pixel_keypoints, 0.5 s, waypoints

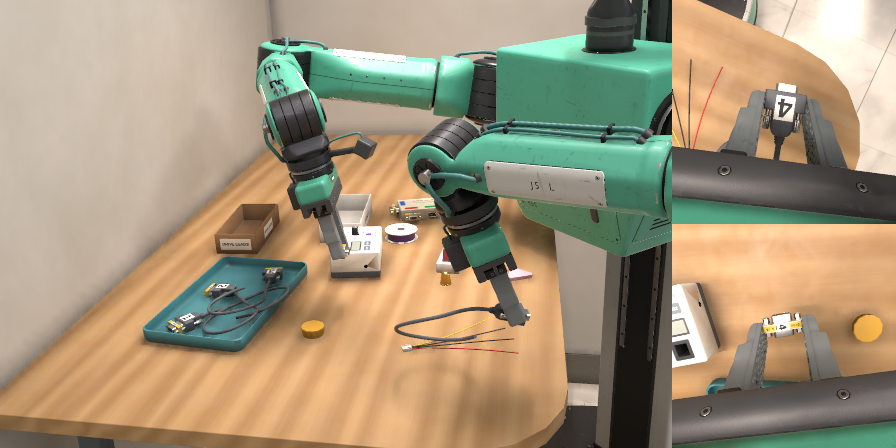R 4 34 1190, 30 90 31, -12 36 -93, 30. L 214 101 944, 42 85 32, -1 36 -93, 32. Base. Camera 557, -7 -93 -36

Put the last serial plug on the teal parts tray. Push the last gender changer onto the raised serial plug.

R463361526489468503471479521 L577410518611533553602525519 B500500500
